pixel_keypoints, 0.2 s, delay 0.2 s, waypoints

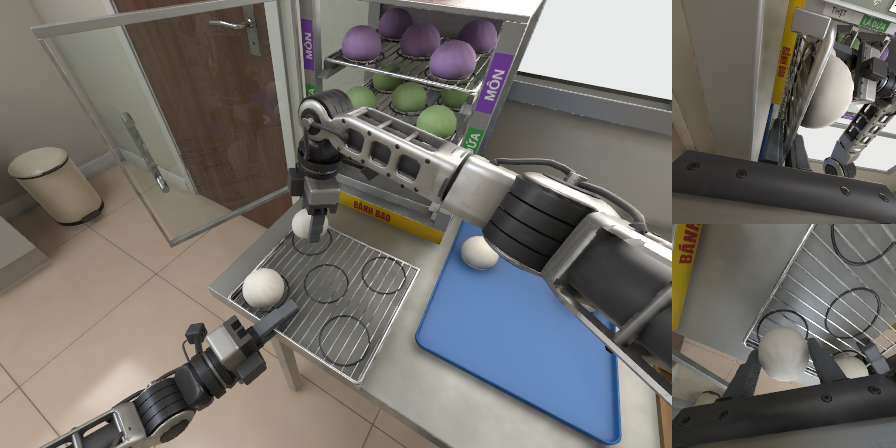R -48 -2 561, -17 71 69, 26 71 -66, 60. L -76 142 497, 73 -51 45, -1 -67 -74, 5. Base. Head 3 47. Camera 490, 0 -68 -73

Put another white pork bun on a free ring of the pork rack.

R481419505469478501478520507 L388705500452623502454631495 B500500500 E496500
